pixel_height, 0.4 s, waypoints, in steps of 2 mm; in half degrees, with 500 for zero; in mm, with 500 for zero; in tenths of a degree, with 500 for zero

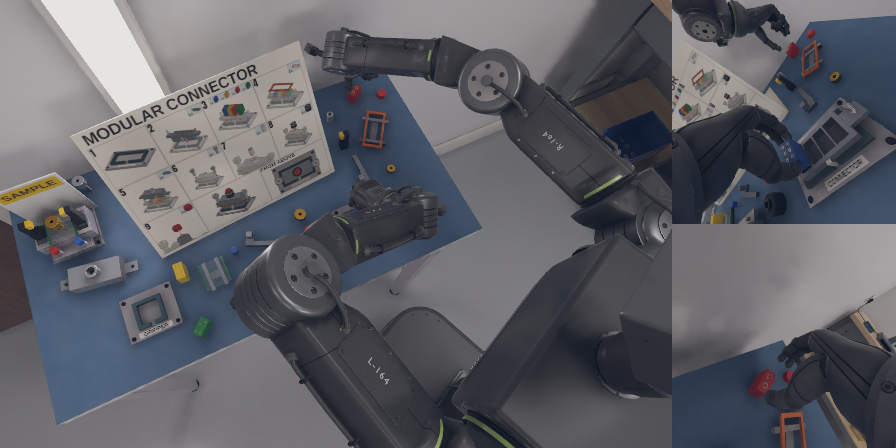R 81 795 660, 0 100 0, 59 1 81, 41, tips 13 12 104, 20 66 105, 5 66 105, -8 34 56, -18 33 51. L 92 788 328, -18 98 -7, 43 1 -90, 30, tips 13 -17 104, 20 -60 105, 5 -61 105, -9 -36 47, -18 -35 43. Base. Camera 1711, 4 94 35, 100 -4 0

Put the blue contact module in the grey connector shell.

R356080458500499500500t500500500i500500500m500500500r500500499l501500499 L361211460500500500501t500500500i500500500m500500500r500500500l501501501 B500500500
